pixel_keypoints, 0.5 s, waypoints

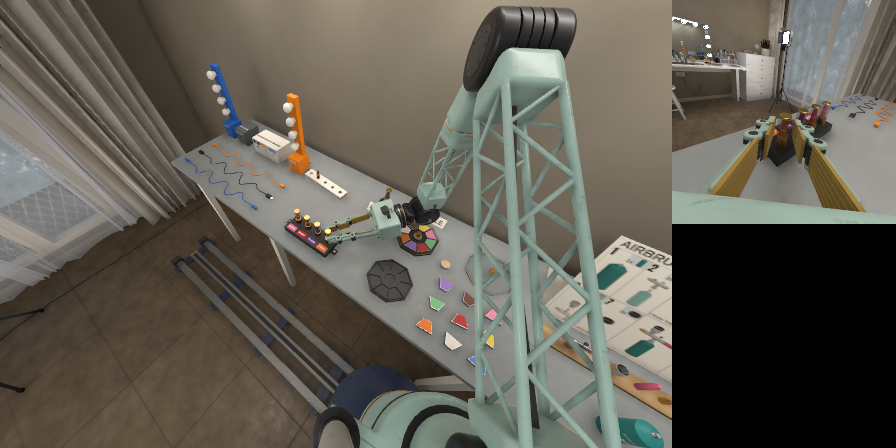R -12 36 838, -96 26 13, -13 -80 59, 34. Base. Camera 767, 0 -59 -81

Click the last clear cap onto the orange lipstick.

R541484445510506445507488447 B500500500
